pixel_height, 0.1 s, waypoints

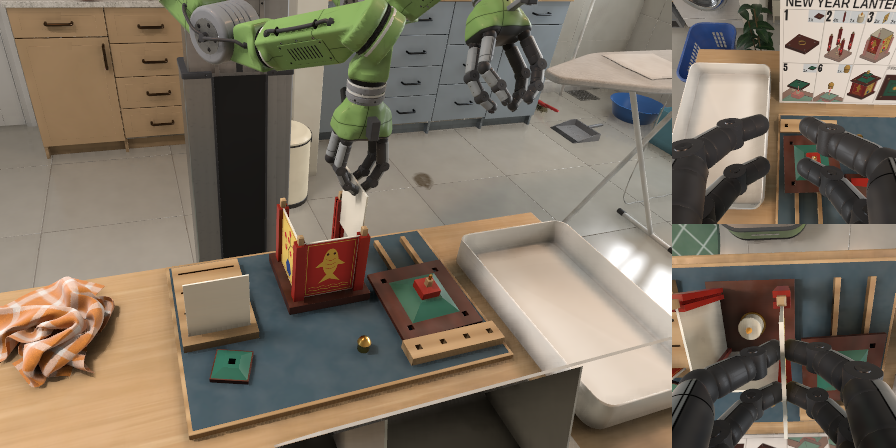R 70 462 763, 0 100 0, 95 0 33, 0, tips 18 -7 145, 18 6 146, -18 6 146, -18 -6 146. L 283 289 746, 21 76 -61, -94 0 -33, 22, tips 18 18 146, 18 -19 146, -18 -19 146, -18 19 146. Base. Camera 679, 5 59 81, 100 -8 0

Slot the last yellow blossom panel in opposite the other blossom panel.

R352194191500499499501t500521487i500467477m500470481r500531480 L508098391500499500499t500500500i500500500m500500500r500500500 B500499500
